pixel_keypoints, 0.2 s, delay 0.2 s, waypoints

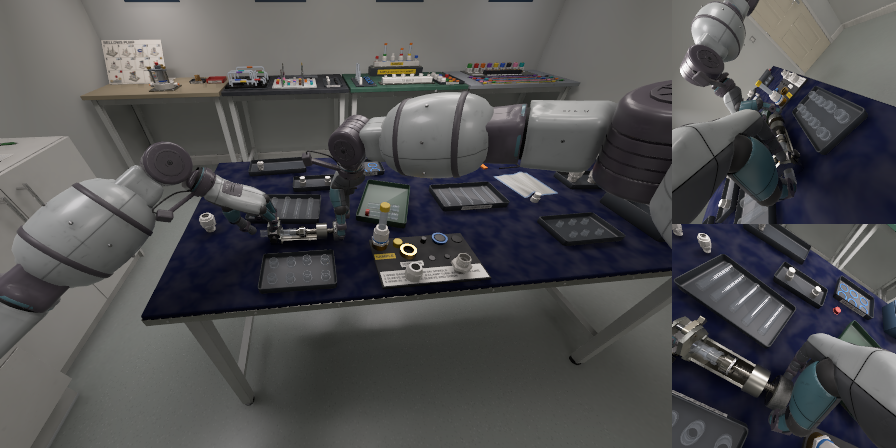R 13 10 720, 1 97 24, -3 -24 97, 32, tips 22 21 153, 22 92 154, 9 55 93. L -195 10 680, 11 55 82, -99 12 6, 17, tips 21 -32 153, 23 -84 154, 9 -55 93. Base. Head -1 40. Camera 506, 0 -76 -64

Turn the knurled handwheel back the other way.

R503442494504509517503503494t500514498i501487498m500499497 L409470527420514521431512522t500500499i502505501m500500500 B500500500 E499500
